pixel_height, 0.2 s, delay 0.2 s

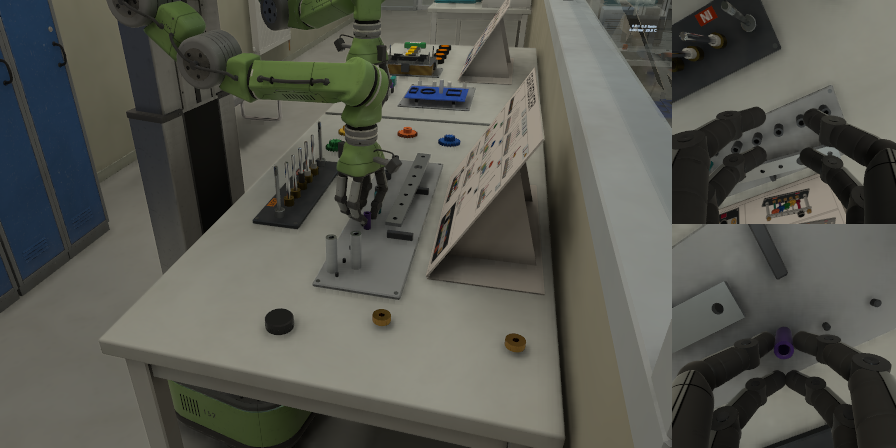R 37 507 943, 0 100 0, -68 0 -73, 13, tips 18 -14 147, 18 15 147, -18 8 147, -18 -6 147. L 61 373 1217, 0 100 0, 68 0 73, 29, tips 18 22 146, 18 -23 147, -18 -22 146, -18 22 146. Base. Camera 544, -1 49 87, 100 3 0

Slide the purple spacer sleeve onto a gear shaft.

R360211038500500500487t500508498i500489497m500491496r500511495 L366103171500500500501t500500500i500501500m500500500r500500500 B500500500
